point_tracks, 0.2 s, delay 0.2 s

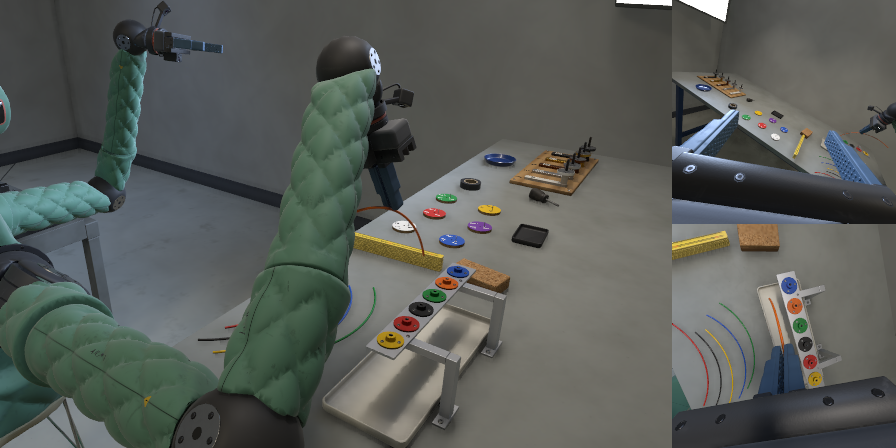R 86 -36 825, 34 85 40, 76 1 -65, 3. L -318 -442 1344, 98 16 -12, -16 25 -95, 110. Camera 1408, 2 -91 -41
0: (366.9, 127.5, 0.776)
1: (385.1, 199.9, 0.832)
2: (397.6, 199.5, 0.817)
10: (163.0, 40.8, 1.359)
11: (197.6, 44.8, 1.282)
12: (217.7, 47.9, 1.406)

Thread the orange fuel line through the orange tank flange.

0: (387.6, 113.3, 0.770)
1: (403.5, 191.3, 0.812)
2: (415.1, 190.1, 0.799)
10: (163.2, 41.0, 1.359)
11: (197.7, 44.9, 1.282)
12: (217.8, 48.0, 1.406)
